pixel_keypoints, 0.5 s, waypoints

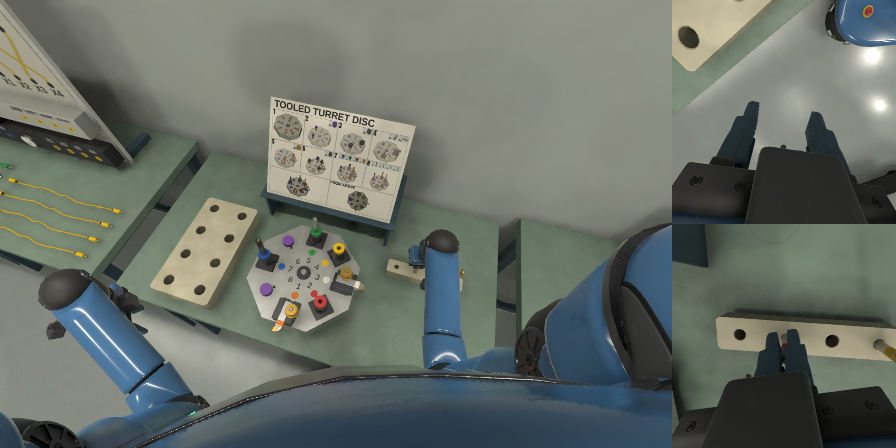R 257 124 932, 1 33 94, 100 5 -3, 9. L -484 235 731, 0 52 85, 44 76 -47, 52. Base. Head -11 58. Camera 1742, 0 -53 -85

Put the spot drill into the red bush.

R592522374576540390584541390 L270621500 B500500500 E501500
